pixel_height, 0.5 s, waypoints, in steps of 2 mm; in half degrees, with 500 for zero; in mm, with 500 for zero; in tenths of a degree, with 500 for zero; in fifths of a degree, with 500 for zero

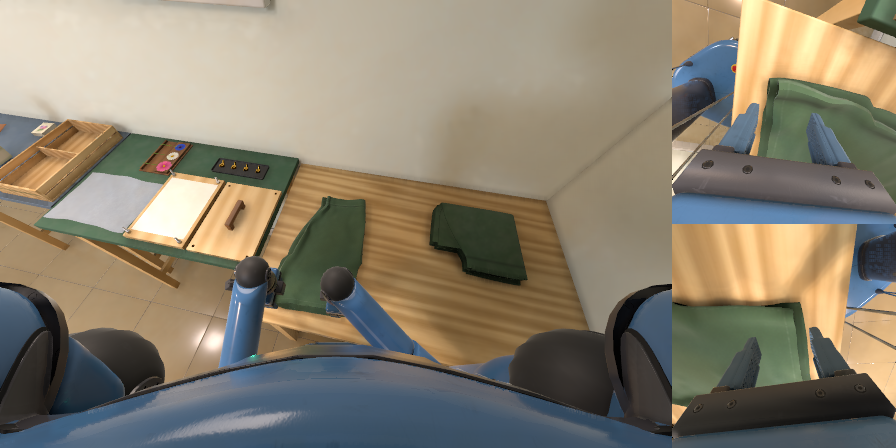R 5 737 187, 1 100 7, -13 7 -99, 63. L -188 736 212, 1 100 7, 13 -7 99, 62. Base. Head 0 57. Camera 1624, 0 84 54, 100 0 0

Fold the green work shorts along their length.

R336308418500500500500 L278299418 B500500500
